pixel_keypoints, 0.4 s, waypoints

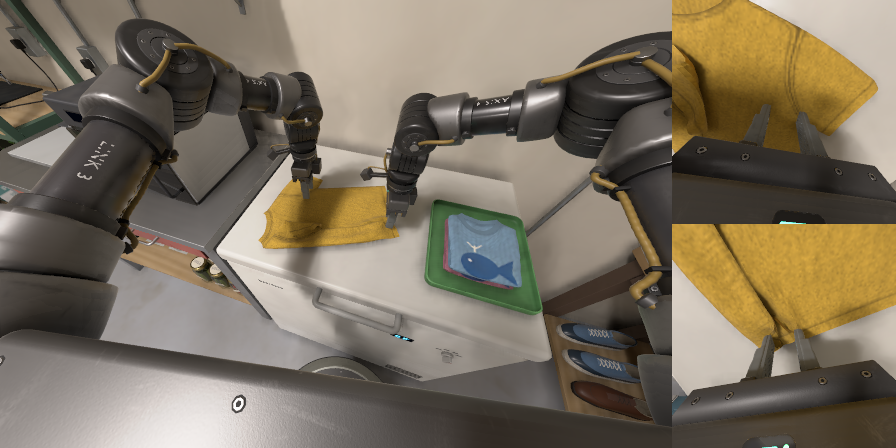R 153 -14 636, -1 63 77, 16 -76 63, 29. L -88 -107 705, -1 64 77, 16 -76 63, 37. Base. Camera 523, 0 -61 -79

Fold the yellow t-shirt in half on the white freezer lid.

R563415560554474552555453556 L473377557478416554474435551 B500500500
